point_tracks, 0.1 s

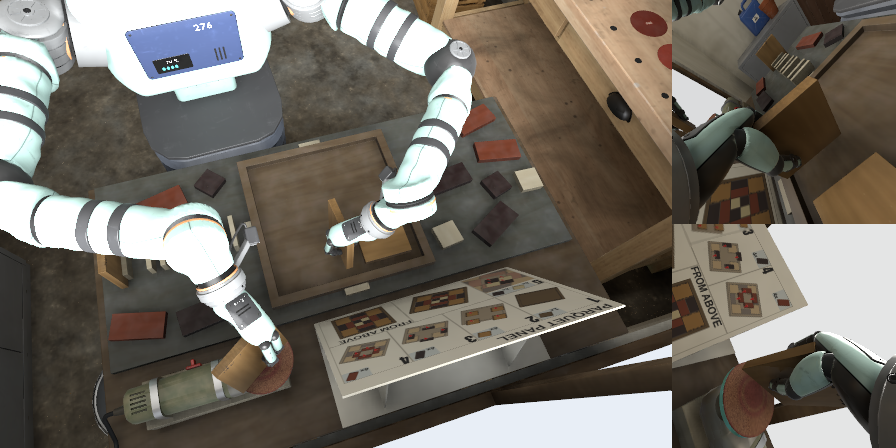R -106 184 642, 1 67 74, 65 56 -51, 9, tips 11 28 104, 20 48 104, 6 50 106. L 12 44 830, -4 41 91, 95 -26 15, 9, tips 13 -25 105, 21 -47 106, 5 -46 106. Base. Camera 861, 3 -41 -91
0: (250.9, 304.5, 0.553)
1: (258.0, 340.6, 0.650)
2: (269.1, 354.3, 0.635)
3: (0.011, 0.028, 0.104)
4: (0.020, 0.048, 0.104)
5: (0.006, 0.050, 0.106)
10: (344.9, 219.9, 0.720)
11: (348.4, 243.9, 0.832)
12: (334.0, 247.9, 0.827)
13: (0.013, -0.025, 0.105)
14: (0.021, -0.047, 0.106)
15: (0.005, -0.046, 0.106)
base: (0.000, 0.000, 0.000)

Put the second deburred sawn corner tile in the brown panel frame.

0: (250.9, 304.1, 0.553)
1: (259.6, 342.4, 0.647)
2: (267.3, 351.9, 0.637)
3: (0.012, 0.044, 0.098)
4: (0.019, 0.043, 0.103)
5: (0.005, 0.041, 0.102)
10: (344.3, 222.1, 0.726)
11: (345.9, 245.9, 0.837)
12: (336.0, 248.6, 0.834)
13: (0.017, -0.043, 0.099)
14: (0.018, -0.034, 0.101)
15: (0.005, -0.041, 0.103)
